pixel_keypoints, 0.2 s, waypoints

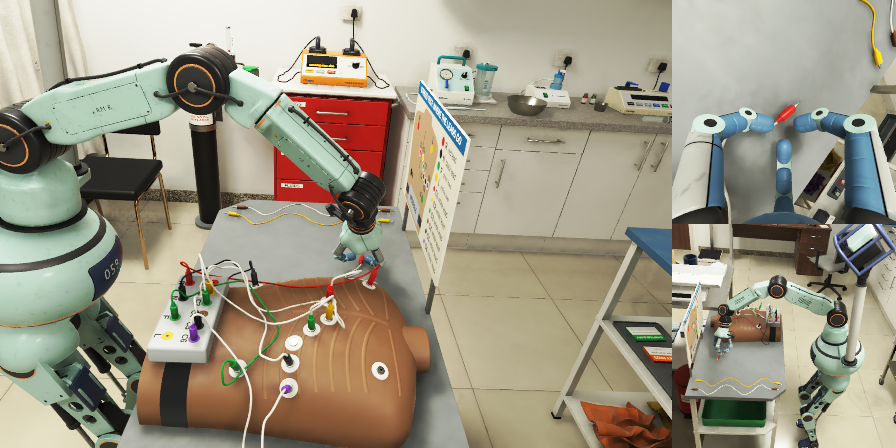R 59 76 1068, 5 51 86, 95 -28 12, 25, tips 0 -21 133, 18 10 133, -18 10 132. Base. Camera 631, 6 -86 -50

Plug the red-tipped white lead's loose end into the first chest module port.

R524512507517551507531544506i500500500m500500500 B500500500
